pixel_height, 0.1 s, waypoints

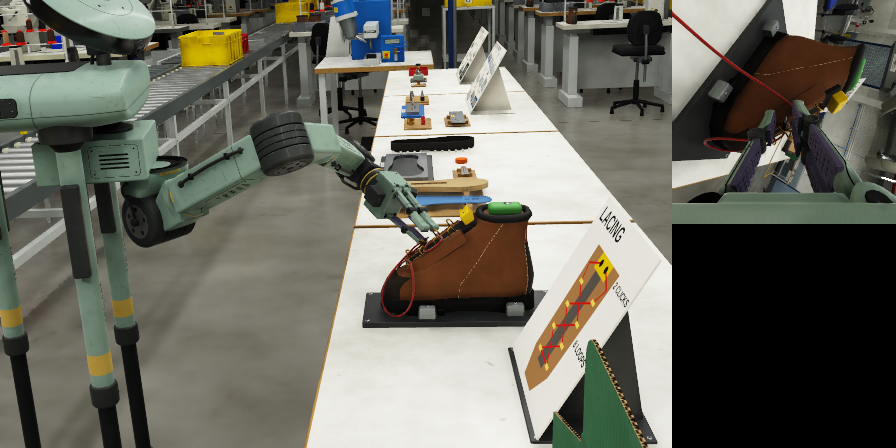R 142 506 1591, 51 42 -75, 42 -88 -21, 20. Base. Camera 647, -1 29 96, 100 5 0

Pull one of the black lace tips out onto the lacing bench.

R424233138500500500491 B500500500
